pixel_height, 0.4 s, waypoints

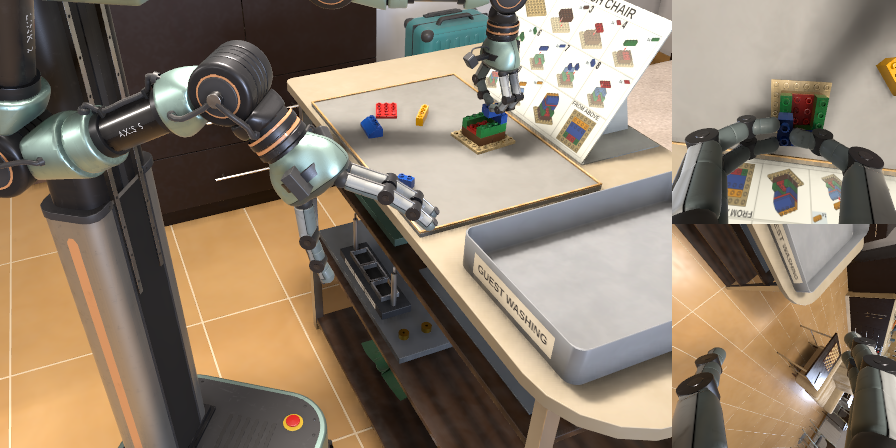R 27 469 606, 61 77 -17, 77 -63 -12, 126, tips 0 -75 146, 12 74 147, -12 74 147. L 296 619 1235, 0 100 0, -46 0 89, 10, tips 0 14 129, 12 -12 131, -12 -12 131. Base. Camera 712, -2 59 81, 100 3 0

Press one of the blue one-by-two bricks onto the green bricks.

R372243243i500500500m500500500 L492114077500499500490t500494496i500504497m500506497 B501500500
